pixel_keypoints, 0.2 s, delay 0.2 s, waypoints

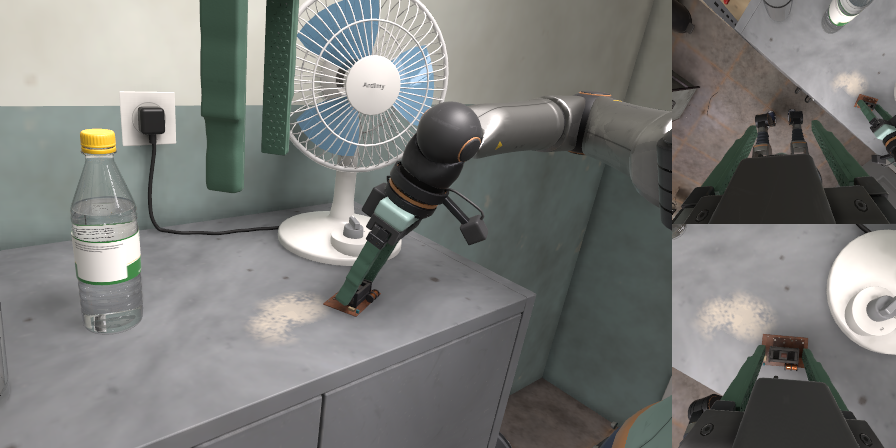R 28 79 635, -41 77 50, 50 -27 83, 54. L -48 -44 288, -9 93 36, 16 -34 92, 80. Camera 326, 9 -93 -36

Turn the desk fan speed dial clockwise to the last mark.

R578424493519550493544525494 L425094500
